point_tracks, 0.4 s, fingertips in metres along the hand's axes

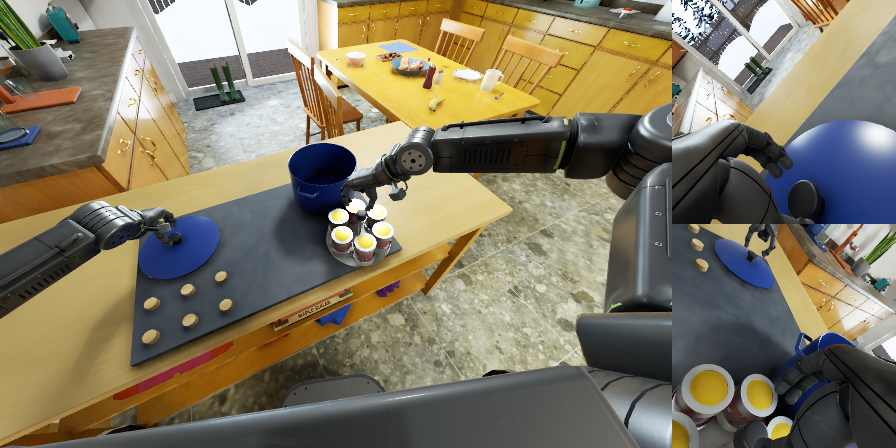R 57 -49 579, -1 61 79, -91 -34 25, 40, tips 13 14 105, 20 67 105, 5 66 105, -8 34 55, -18 33 50. L -446 24 618, -5 57 82, 27 80 -54, 45, tips 13 -10 105, 20 -68 105, 5 -69 105, -8 -34 56, -18 -33 51. Base. Camera 583, 0 -62 -79
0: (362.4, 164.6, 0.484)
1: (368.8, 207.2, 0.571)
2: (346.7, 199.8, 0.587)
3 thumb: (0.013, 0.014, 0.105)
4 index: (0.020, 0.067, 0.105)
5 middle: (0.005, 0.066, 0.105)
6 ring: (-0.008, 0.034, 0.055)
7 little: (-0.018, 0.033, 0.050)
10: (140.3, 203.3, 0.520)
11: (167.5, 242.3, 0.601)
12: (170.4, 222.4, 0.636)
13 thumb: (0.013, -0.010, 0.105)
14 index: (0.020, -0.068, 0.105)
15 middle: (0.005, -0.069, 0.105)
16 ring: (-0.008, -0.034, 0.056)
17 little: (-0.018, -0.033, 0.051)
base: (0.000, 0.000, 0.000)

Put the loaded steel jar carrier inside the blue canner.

0: (365.9, 168.2, 0.488)
1: (372.4, 210.0, 0.575)
2: (350.0, 202.8, 0.590)
3 thumb: (0.013, 0.013, 0.104)
4 index: (0.020, 0.066, 0.105)
5 middle: (0.005, 0.065, 0.106)
7 little: (-0.018, 0.033, 0.051)
10: (139.9, 203.6, 0.521)
11: (167.0, 242.6, 0.601)
12: (169.9, 222.6, 0.637)
16 ring: (-0.008, -0.034, 0.055)
